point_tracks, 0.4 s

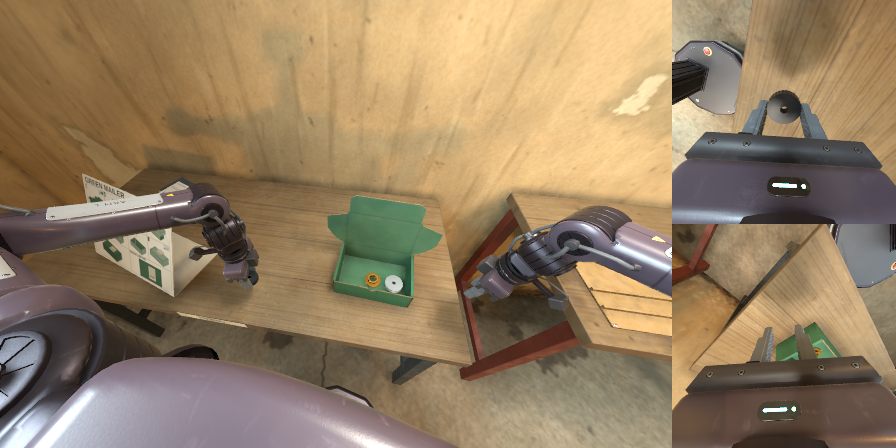R 358 168 582, -13 55 83, -74 50 -45, 30. L -252 155 657, 0 67 74, -9 -74 66, 47. Base. Head 20 48. Camera 709, 0 -67 -75
0: (508.5, 270.4, 0.483)
1: (477.1, 281.5, 0.593)
2: (468.2, 293.8, 0.570)
10: (235.4, 252.8, 0.567)
11: (250.7, 266.2, 0.679)
12: (247.1, 286.6, 0.635)
base: (0.000, 0.000, 0.000)
head: (0.348, 0.837)

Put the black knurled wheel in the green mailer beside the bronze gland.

0: (508.8, 270.6, 0.482)
1: (477.2, 281.7, 0.593)
2: (468.4, 294.0, 0.570)
10: (280.5, 245.3, 0.583)
11: (289.1, 260.9, 0.691)
12: (286.1, 277.6, 0.654)
